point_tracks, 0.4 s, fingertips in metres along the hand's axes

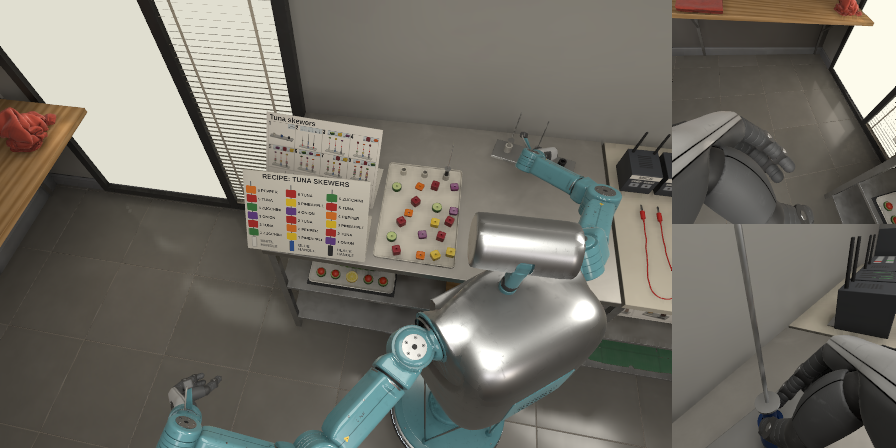R 752 -268 1724, 3 -20 98, 100 -3 -4, 7, tips 16 32 124, 17 61 126, 6 45 62. L -300 365 1082, 45 -19 87, 87 -13 -48, 36, tips 15 -21 125, 21 -72 126, 4 -72 125. Base. Camera 1433, -6 -52 -85
0: (550.3, 152.8, 1.606)
1: (533.0, 151.2, 1.724)
2: (540.2, 150.9, 1.723)
3 thumb: (0.016, 0.032, 0.124)
4 index: (0.017, 0.061, 0.126)
5 middle: (0.006, 0.045, 0.062)
10: (167.6, 406.1, 0.977)
11: (215.8, 379.2, 1.069)
12: (198.2, 378.6, 1.096)
13 thumb: (0.015, -0.021, 0.125)
14 index: (0.021, -0.072, 0.126)
15 middle: (0.004, -0.072, 0.125)
base: (0.000, 0.000, 0.000)

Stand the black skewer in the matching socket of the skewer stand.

0: (550.9, 162.1, 1.566)
1: (528.7, 160.5, 1.683)
2: (539.8, 159.1, 1.684)
3 thumb: (0.015, 0.023, 0.124)
4 index: (0.016, 0.071, 0.125)
5 middle: (0.006, 0.044, 0.070)
10: (167.7, 406.3, 0.977)
11: (215.9, 379.4, 1.069)
12: (198.2, 378.7, 1.096)
13 thumb: (0.015, -0.022, 0.125)
14 index: (0.021, -0.073, 0.126)
15 middle: (0.005, -0.073, 0.125)
